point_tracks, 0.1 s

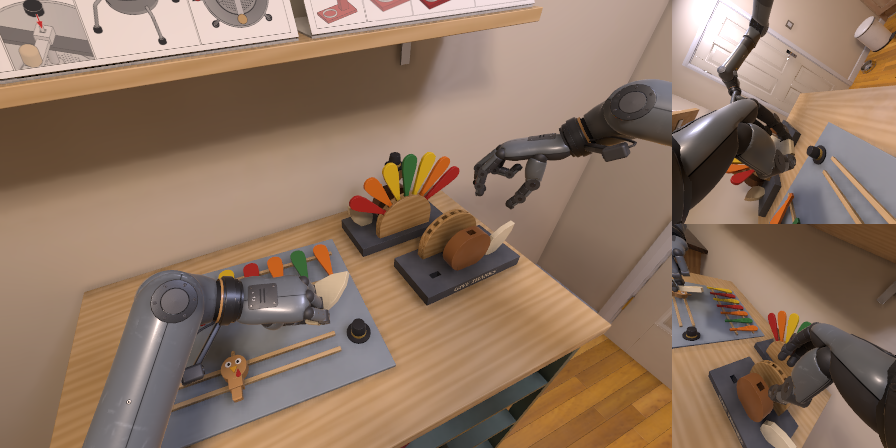R 307 -57 615, -20 77 60, -82 -47 33, 41, tips 17 18 124, 26 75 125, 6 76 125, -13 40 66. L -38 153 532, 40 38 83, -91 31 29, 8, tips 16 -29 123, 25 -63 125, 6 -45 64, -14 -42 57. Camera 592, -5 -76 -64
0: (531.8, 133.7, 0.543)
1: (512.0, 200.2, 0.605)
2: (480.5, 186.0, 0.625)
3: (0.017, 0.018, 0.124)
4: (0.026, 0.075, 0.125)
5: (0.006, 0.076, 0.125)
6: (-0.013, 0.040, 0.066)
10: (270.7, 302.8, 0.432)
11: (304.1, 317.7, 0.536)
12: (319.3, 313.8, 0.528)
13: (0.016, -0.029, 0.123)
14: (0.025, -0.063, 0.125)
15: (0.006, -0.045, 0.064)
16: (-0.014, -0.042, 0.057)

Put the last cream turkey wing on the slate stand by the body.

0: (526.3, 130.0, 0.525)
1: (504.8, 198.6, 0.587)
2: (472.2, 185.2, 0.600)
4: (0.026, 0.076, 0.125)
6: (-0.013, 0.040, 0.067)
10: (280.2, 292.5, 0.435)
11: (319.9, 303.5, 0.538)
12: (330.3, 301.6, 0.530)
13: (0.019, -0.044, 0.119)
14: (0.024, -0.048, 0.119)
15: (0.006, -0.045, 0.063)
16: (-0.013, -0.042, 0.057)
